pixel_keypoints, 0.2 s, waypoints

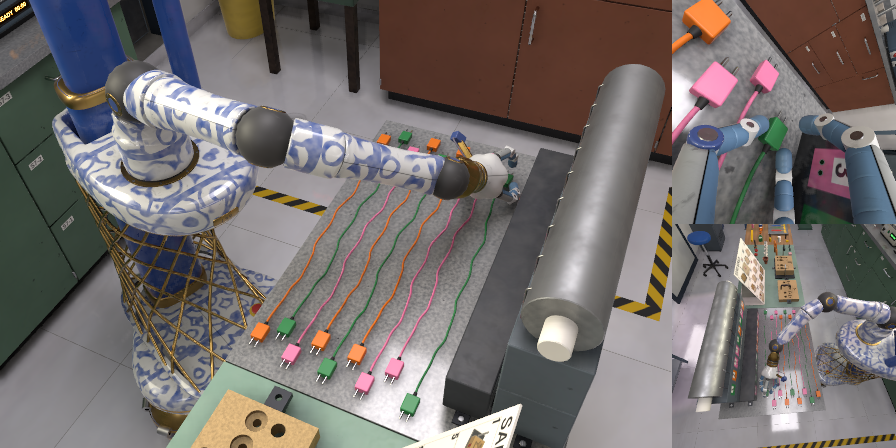R 345 -99 1340, 60 -8 79, 80 -2 -61, 35, tips 0 -26 147, 22 13 147, -22 13 147. Base. Camera 1754, -6 -68 -73

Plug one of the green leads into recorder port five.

R643431505654429506682427503i500500500m500500500 B500500500
